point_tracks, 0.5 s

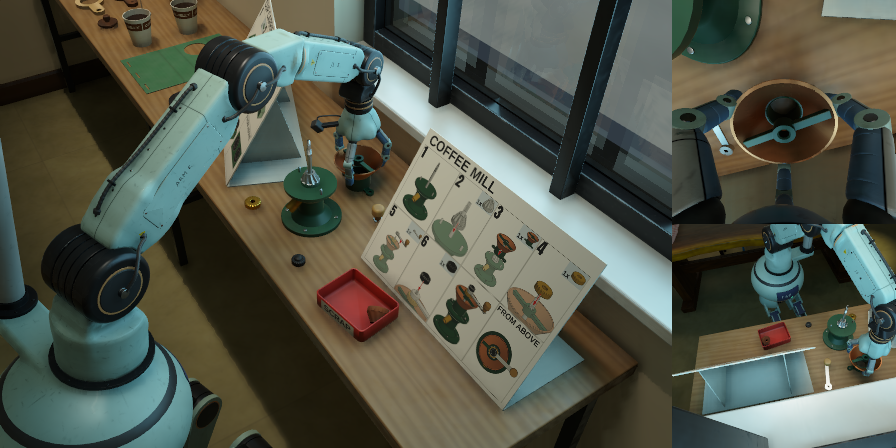R 49 -134 1526, 1 74 68, 32 -64 69, 89, tips 0 -58 146, 43 25 146, -44 26 146. Camera 988, -1 -74 -67
0: (357.5, 118.1, 1.444)
1: (349.3, 177.8, 1.488)
2: (364.1, 149.2, 1.564)
3: (0.000, -0.058, 0.146)
4: (0.043, 0.025, 0.146)
5: (-0.044, 0.026, 0.146)

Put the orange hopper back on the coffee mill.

0: (356.7, 86.1, 1.388)
1: (349.2, 147.0, 1.437)
2: (362.8, 122.7, 1.502)
3: (0.000, -0.052, 0.147)
4: (0.035, 0.020, 0.146)
5: (-0.037, 0.022, 0.146)
